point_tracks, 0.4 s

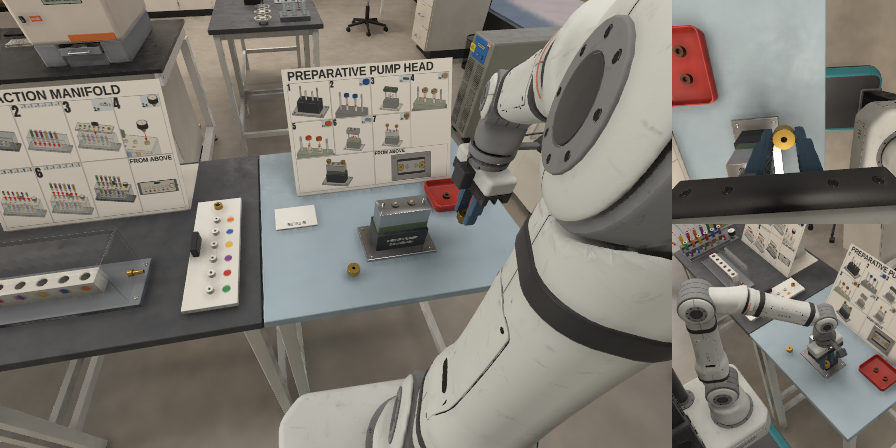R 246 -22 607, 1 67 74, 17 73 -66, 25. Camera 1423, 0 -67 -74
0: (486.4, 159.8, 0.519)
1: (459.8, 203.5, 0.622)
2: (470.3, 220.1, 0.593)

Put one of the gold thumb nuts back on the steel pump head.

0: (449.6, 124.4, 0.525)
1: (429.6, 174.3, 0.627)
2: (437.5, 187.7, 0.600)
